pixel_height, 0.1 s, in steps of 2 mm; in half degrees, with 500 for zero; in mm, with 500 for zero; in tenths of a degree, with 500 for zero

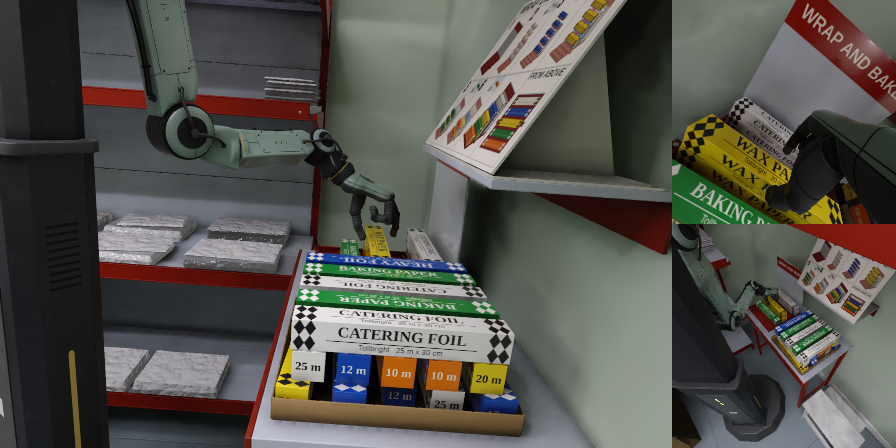R 127 308 1149, 19 98 0, 98 -19 0, 37, tips 20 18 149, 19 95 150, 8 53 82, -13 50 73. Base. Camera 1210, 2 25 97, 100 -7 0

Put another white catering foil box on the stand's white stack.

R379227458498494502498t500500500i500498500m500500506r500498505 B500500500
